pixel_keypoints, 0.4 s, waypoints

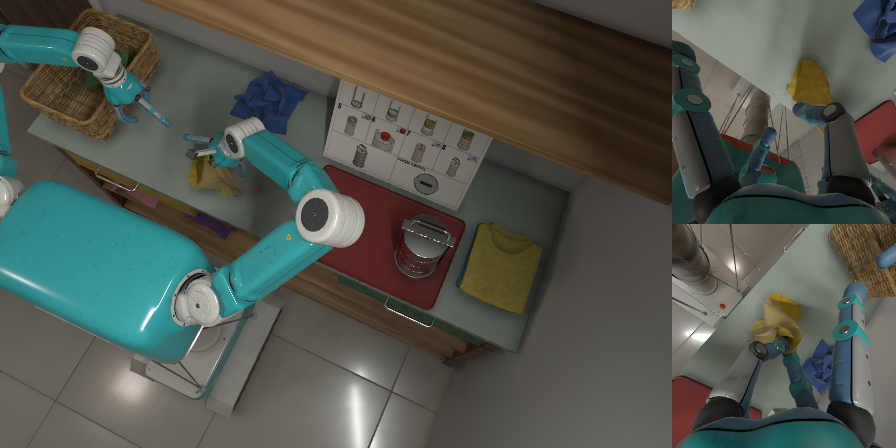R -290 -164 1217, -50 7 86, 41 -86 31, 0, tips 0 -2 123, 80 0 120, 0 4 127, -76 0 122. L -481 -276 1237, 10 39 92, 49 -82 30, 30, tips 0 22 123, 96 0 108, 0 -22 123, -90 0 114. Base. Camera 1330, 0 -34 -94

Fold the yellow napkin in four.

R390374485375400488380386490t500528477i504500497m500454459r500500500 L271278503304317500294337501t500500500i500500500m500499500r497500497 B500500500
